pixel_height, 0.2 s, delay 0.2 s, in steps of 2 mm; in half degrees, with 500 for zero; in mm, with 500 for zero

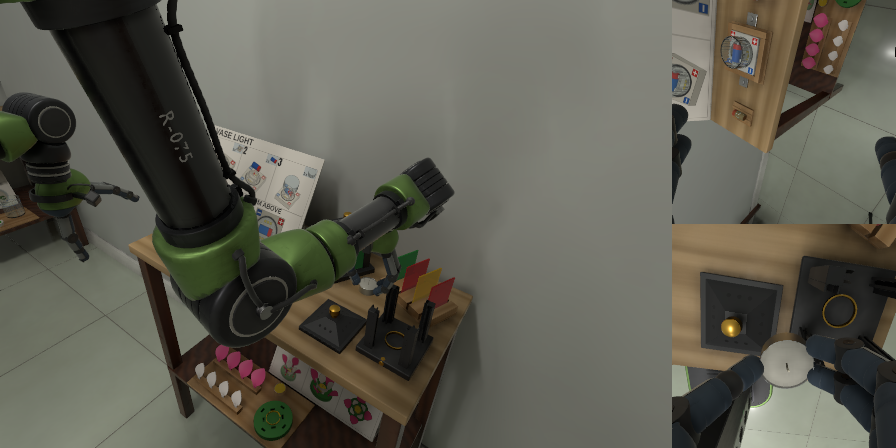R 90 483 571, 0 100 1, 94 0 -35, 29, tips 0 -23 144, 12 24 146, -12 23 146. L -447 429 653, 21 86 45, -37 50 -78, 126, tips 0 75 145, 12 -74 147, -12 -74 147. Camera 1457, 3 52 85, 100 -6 0

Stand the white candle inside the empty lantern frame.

R402291487499527501486t500513496i500488497m500489497 L105223514
